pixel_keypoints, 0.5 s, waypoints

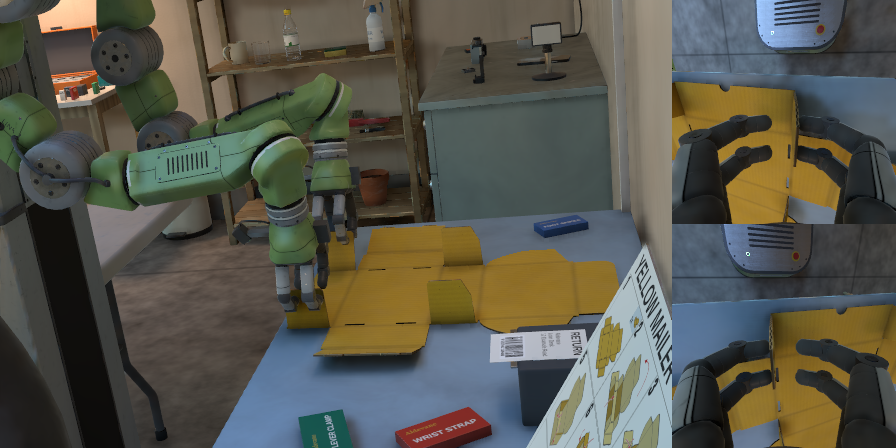R -40 110 1448, 18 82 54, 15 -57 81, 24, tips 18 -20 131, 18 20 130, -18 20 130, -18 -20 131. L 3 38 1659, 8 100 4, 22 -5 97, 25, tips 19 20 131, 18 -20 130, -18 -20 130, -18 21 131. Base. Camera 594, -13 -94 -30

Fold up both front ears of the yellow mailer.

R462512519477606532480578526t500500500i500500500m500500500r500500500 L493442487498548474493545476t500500499i500500500m500500500r500499499 B500500500
